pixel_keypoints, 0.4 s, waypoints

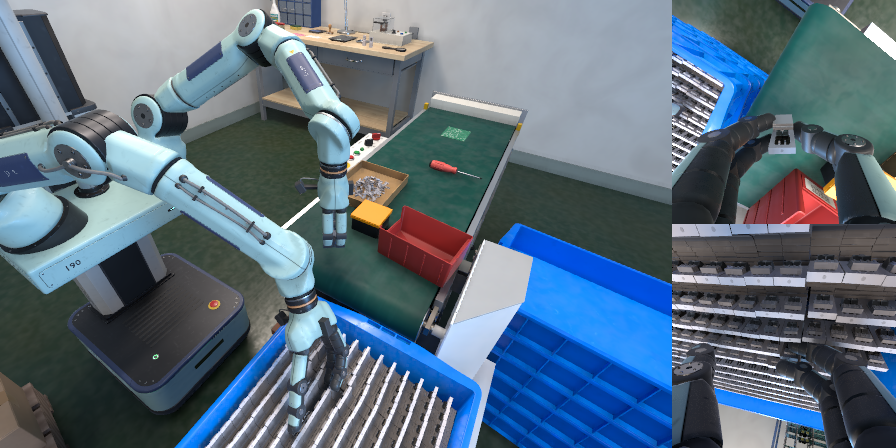R -15 319 647, 26 94 23, 58 -35 74, 88, tips 0 -102 172, 15 15 177, -15 0 171. L -9 29 807, -2 80 60, -8 -60 79, 17, tips 0 20 176, 15 -19 178, -15 -20 178. Camera 1381, 3 -77 -64

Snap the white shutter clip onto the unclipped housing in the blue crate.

R475659498473769491509705508t500486491i500501501m500500500 L496455501495512493496520508t500477490i500517494m500517494
